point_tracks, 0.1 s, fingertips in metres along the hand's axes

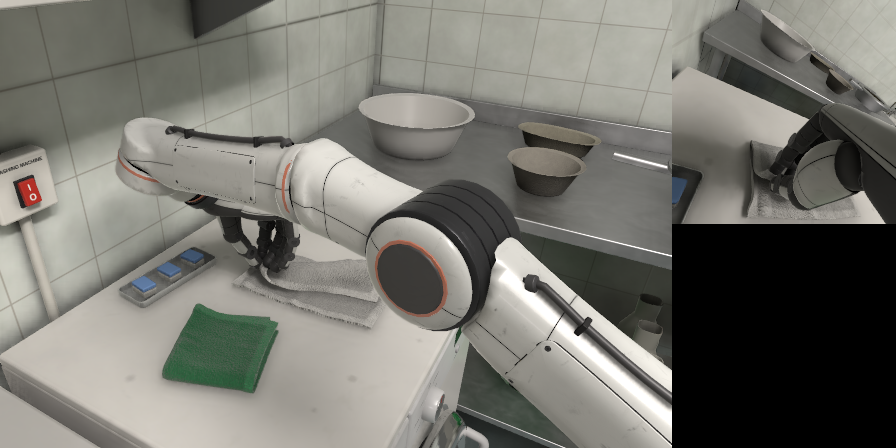R -131 53 901, 5 80 60, 74 -43 51, 0, tips 21 56 177, 30 76 179, 6 72 179, -18 70 173, -39 73 155. Camera 546, 2 -87 -49
0: (248.4, 195.9, 0.829)
1: (254.1, 256.6, 0.896)
2: (263.6, 251.3, 0.906)
3 thumb: (0.021, 0.056, 0.177)
4 index: (0.030, 0.076, 0.179)
5 middle: (0.006, 0.072, 0.179)
6 ring: (-0.018, 0.070, 0.173)
7 little: (-0.039, 0.073, 0.155)

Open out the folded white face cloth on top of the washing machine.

0: (243.0, 202.3, 0.828)
1: (250.2, 263.5, 0.892)
2: (259.7, 257.9, 0.903)
3 thumb: (0.026, 0.093, 0.161)
4 index: (0.028, 0.055, 0.170)
5 middle: (0.007, 0.060, 0.172)
6 ring: (-0.018, 0.071, 0.173)
